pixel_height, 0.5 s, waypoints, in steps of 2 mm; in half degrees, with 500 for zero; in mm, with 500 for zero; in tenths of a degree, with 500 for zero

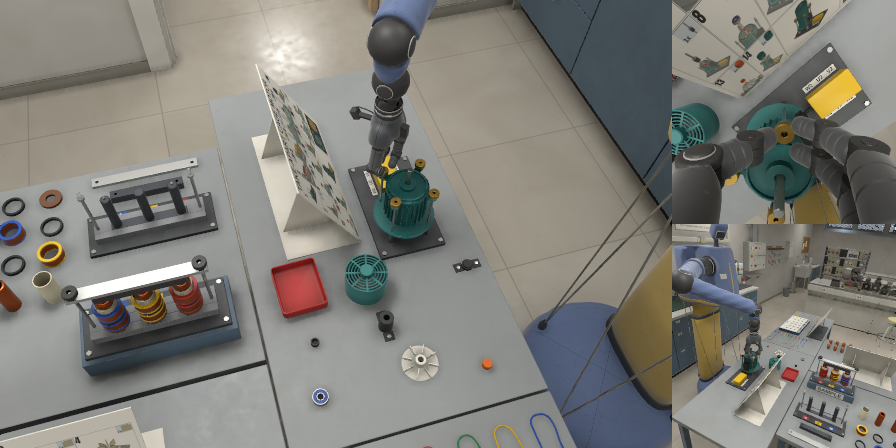R 110 1153 940, 1 100 0, 47 0 88, 13, tips 0 -18 177, 15 17 178, -15 17 178. Base. Camera 1357, 0 83 56, 100 0 0

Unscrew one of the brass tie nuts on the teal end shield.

R383163102501610500501t500500500i500501501m500500500 B500500500
